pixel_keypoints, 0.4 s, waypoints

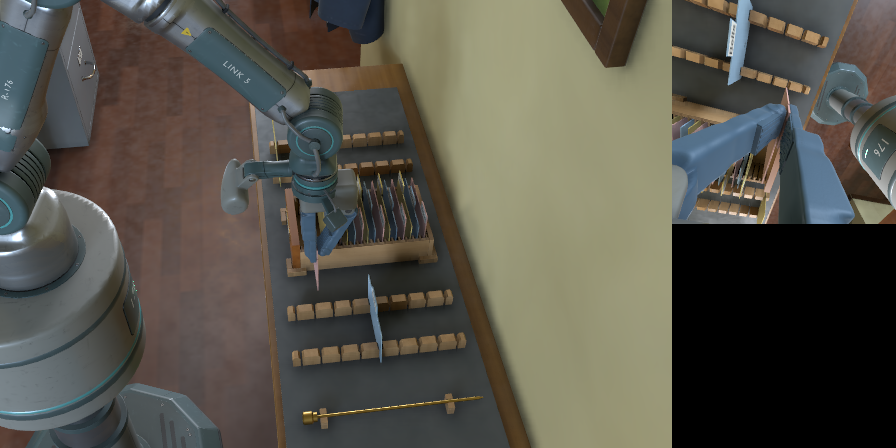R -32 41 1171, -2 71 71, -99 8 -10, 1. Base. Camera 1041, 1 -69 -73

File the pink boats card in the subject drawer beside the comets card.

R478388553483471549475472549
